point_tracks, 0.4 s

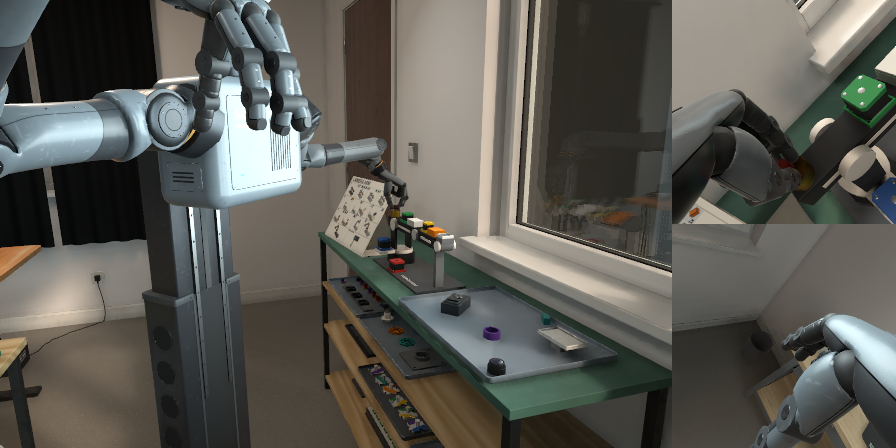R -82 -93 413, 3 98 21, 76 12 -64, 96, tips 17 -13 122, 29 106 123, 6 107 125, -18 107 121. L 218 -68 1738, 2 97 22, -100 3 -5, 7, tips 17 -34 123, 24 -56 124, 6 -59 124, -14 -43 56. Base. Camera 515, -2 -98 -21
0: (230.7, -34.4, 0.387)
1: (202.2, 117.6, 0.450)
2: (287.4, 114.0, 0.376)
3: (0.017, -0.013, 0.122)
4: (0.029, 0.106, 0.123)
5: (0.006, 0.107, 0.125)
6: (-0.018, 0.107, 0.121)
10: (394.7, 171.9, 1.711)
11: (390.6, 204.6, 1.737)
12: (398.0, 204.4, 1.738)
13: (0.017, -0.034, 0.123)
14: (0.024, -0.056, 0.124)
15: (0.006, -0.059, 0.124)
16: (-0.014, -0.043, 0.056)
base: (0.000, 0.000, 0.000)

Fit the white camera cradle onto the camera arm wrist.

0: (232.9, -34.2, 0.388)
1: (204.1, 117.6, 0.450)
2: (289.6, 114.0, 0.376)
4: (0.029, 0.106, 0.124)
10: (394.4, 172.1, 1.712)
11: (387.0, 205.0, 1.737)
12: (401.2, 204.6, 1.740)
13: (0.017, -0.022, 0.123)
14: (0.025, -0.071, 0.124)
15: (0.006, -0.071, 0.124)
16: (-0.014, -0.042, 0.061)
